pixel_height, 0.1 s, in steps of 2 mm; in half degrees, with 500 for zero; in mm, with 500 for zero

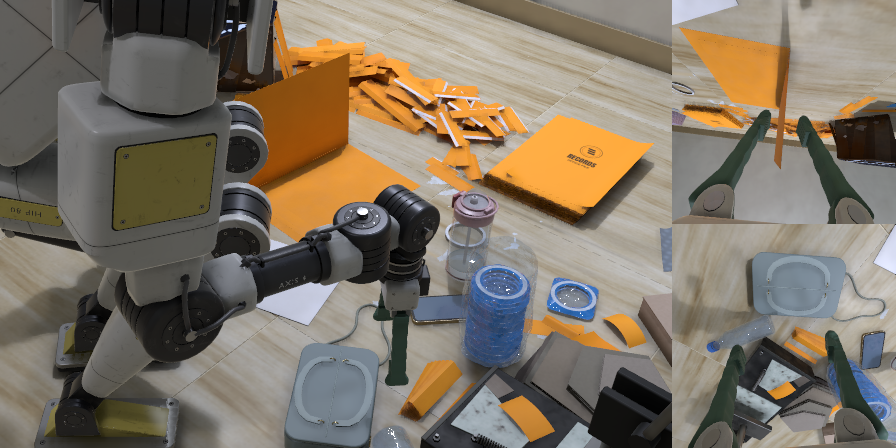R 118 972 954, -1 100 0, -9 0 100, 124. L -207 987 1597, 52 71 49, -69 0 73, 42. Camera 1177, 2 61 79, 100 -3 0

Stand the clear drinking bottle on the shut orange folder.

R390344103 L236127094501501501500
